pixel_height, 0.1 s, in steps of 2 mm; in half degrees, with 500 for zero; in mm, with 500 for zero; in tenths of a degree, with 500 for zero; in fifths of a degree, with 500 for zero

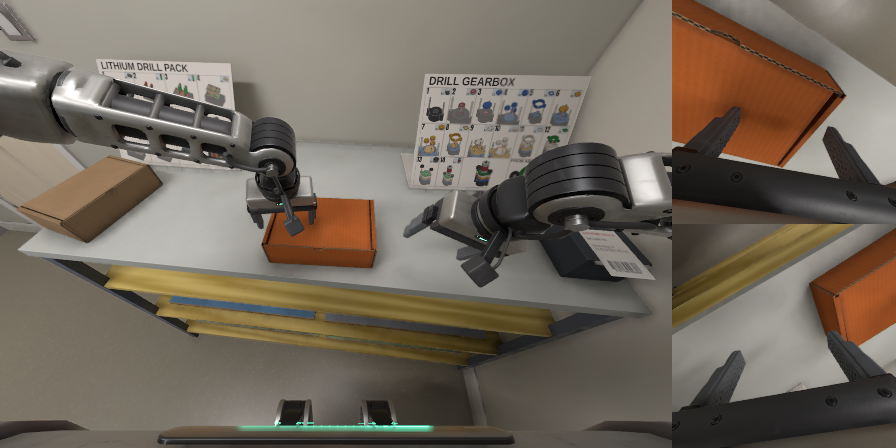R 181 329 234, -18 92 35, -92 -28 27, 97. L -109 369 320, -11 97 22, -98 -7 -17, 97. Base. Head 0 50. Camera 1319, 0 77 64, 100 0 0

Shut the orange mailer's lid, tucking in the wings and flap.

R467241498488521503500 L286221473499500502501 B500500500 E500499
